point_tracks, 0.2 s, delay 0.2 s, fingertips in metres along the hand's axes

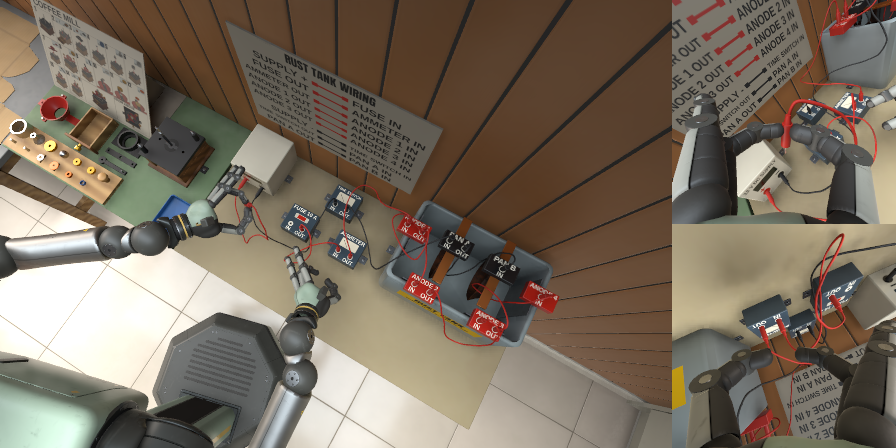R -36 138 1079, 21 -49 85, -77 -62 -16, 22, tips 0 -21 129, 23 100 132, 0 19 130, -23 103 129. L -212 -50 979, 85 -35 38, 26 93 27, 5, tips 0 15 129, 23 -84 143, 0 -8 131, -23 -87 141. Base. Camera 1969, -1 -27 -96
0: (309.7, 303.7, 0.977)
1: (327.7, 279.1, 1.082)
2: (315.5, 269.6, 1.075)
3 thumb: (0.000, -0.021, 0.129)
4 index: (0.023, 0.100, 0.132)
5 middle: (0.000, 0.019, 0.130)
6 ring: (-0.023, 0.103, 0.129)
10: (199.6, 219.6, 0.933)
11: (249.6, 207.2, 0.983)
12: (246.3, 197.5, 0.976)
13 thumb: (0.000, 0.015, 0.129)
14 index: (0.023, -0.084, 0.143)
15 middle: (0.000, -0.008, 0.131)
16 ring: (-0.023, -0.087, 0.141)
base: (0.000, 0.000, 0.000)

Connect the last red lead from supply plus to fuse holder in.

0: (335.5, 336.0, 0.964)
1: (350.9, 304.4, 1.065)
2: (339.1, 295.1, 1.054)
4 index: (0.023, 0.103, 0.129)
10: (227.1, 227.8, 1.007)
11: (271.7, 215.3, 1.059)
12: (268.8, 208.3, 1.059)
13 thumb: (0.000, 0.006, 0.124)
14 index: (0.023, -0.088, 0.140)
15 middle: (0.000, 0.005, 0.123)
